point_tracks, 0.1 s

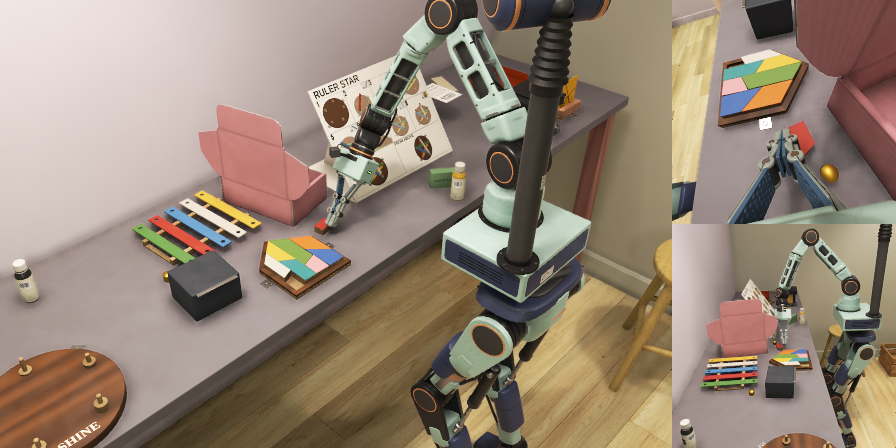R -9 -12 1853, -39 91 14, -72 -40 56, 0. Base. Camera 1124, -2 -81 -59
0: (349.8, 176.3, 1.837)
1: (334.4, 219.9, 1.848)
2: (328.9, 216.9, 1.859)
base: (0.000, 0.000, 0.000)

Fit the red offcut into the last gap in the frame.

0: (349.7, 175.4, 1.835)
1: (334.4, 219.1, 1.846)
2: (328.9, 216.1, 1.857)
